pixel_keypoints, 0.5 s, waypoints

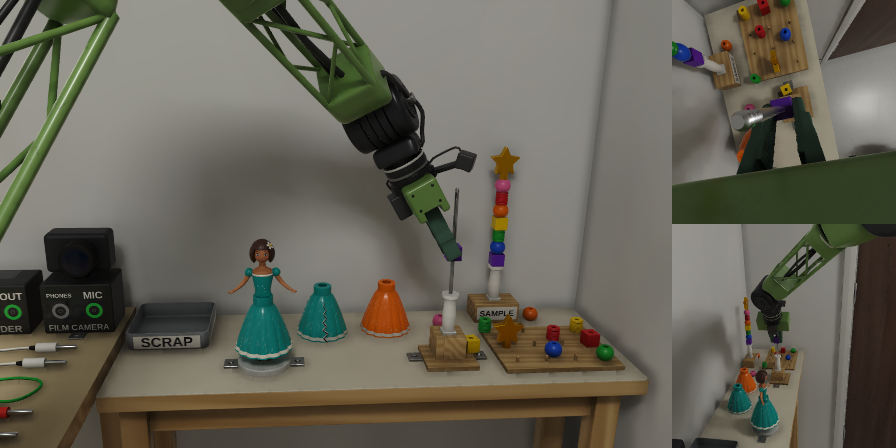R 176 47 950, 48 83 28, 8 28 -96, 21. Base. Camera 465, 1 -96 -27

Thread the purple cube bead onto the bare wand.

R578498516610588512616601519 B500500500
